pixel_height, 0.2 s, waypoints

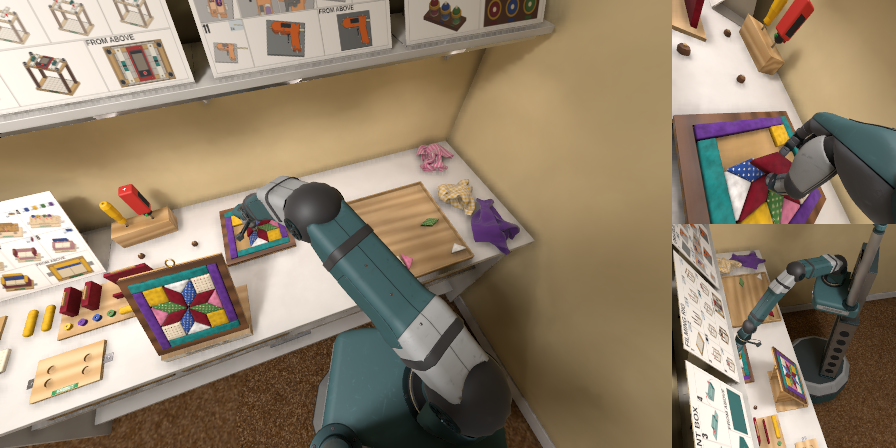R -302 788 524, 6 100 7, -77 0 63, 18, tips 15 24 124, 15 69 125, 7 44 67. Base. Head 9 56. Camera 864, 0 83 56, 100 0 0

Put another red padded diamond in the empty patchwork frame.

R240226063500496501485t500503499i500496499m500500500 B500500500 E500500
